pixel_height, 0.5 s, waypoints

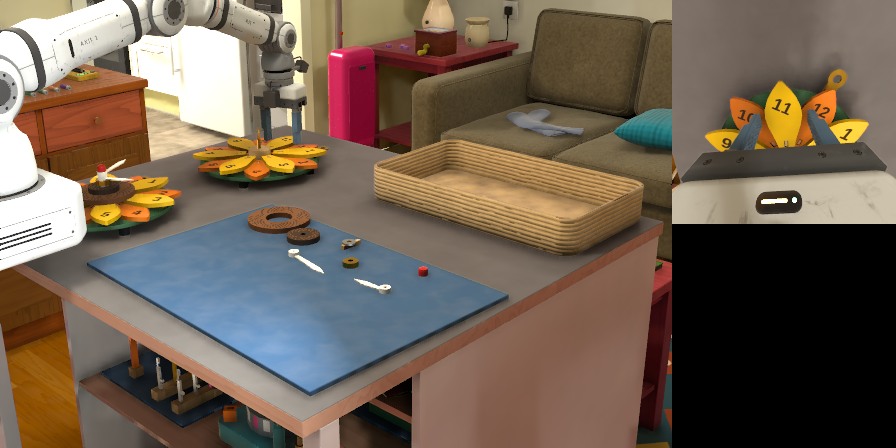R -135 571 2030, 1 100 0, 88 -1 -48, 66. Base. Camera 625, -1 36 93, 100 2 0

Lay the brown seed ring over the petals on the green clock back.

R279115113500501500481 B500500500
